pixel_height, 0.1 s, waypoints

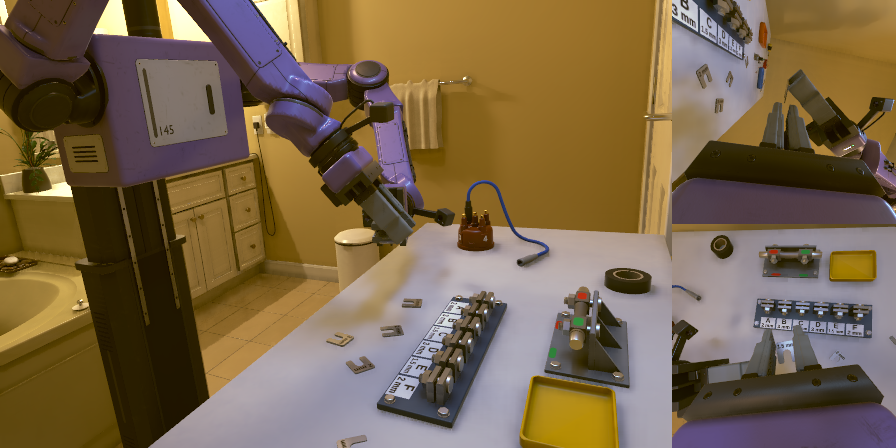R 73 180 628, 60 79 -15, -25 0 -97, 27. L 51 197 679, -25 0 -97, -1 -100 0, 9. Camera 328, -2 26 97, 100 9 0

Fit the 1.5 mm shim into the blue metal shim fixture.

R400227148500500500492 L378235130501500499501
